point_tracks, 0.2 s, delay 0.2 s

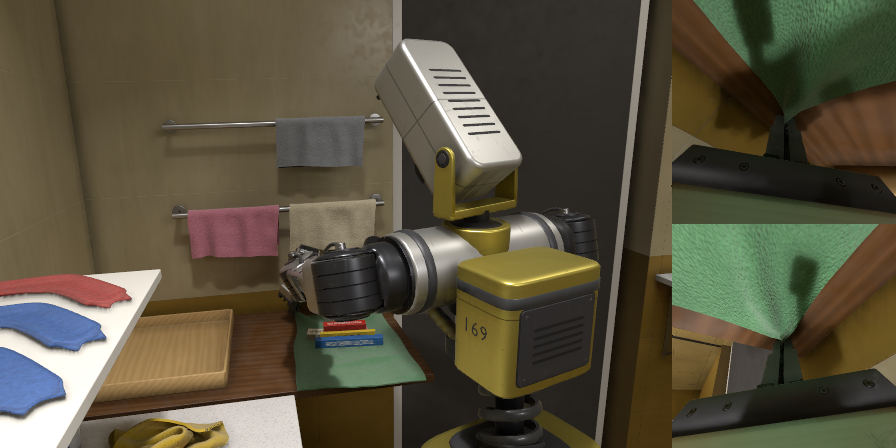R 129 235 1408, 14 79 60, -84 -23 49, 3. L -123 249 1379, -23 77 60, -66 34 -68, 3. Base. Camera 571, -3 -97 -23
0: (375.4, 273.3, 1.336)
1: (382.2, 303.9, 1.402)
2: (375.5, 301.5, 1.413)
10: (299.9, 280.1, 1.307)
11: (289.5, 310.8, 1.371)
12: (295.2, 307.2, 1.387)
base: (0.000, 0.000, 0.000)

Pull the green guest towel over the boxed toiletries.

0: (375.3, 273.0, 1.340)
1: (381.9, 303.4, 1.408)
2: (374.5, 300.7, 1.420)
10: (299.3, 280.1, 1.310)
11: (289.5, 309.9, 1.378)
12: (294.5, 306.6, 1.391)
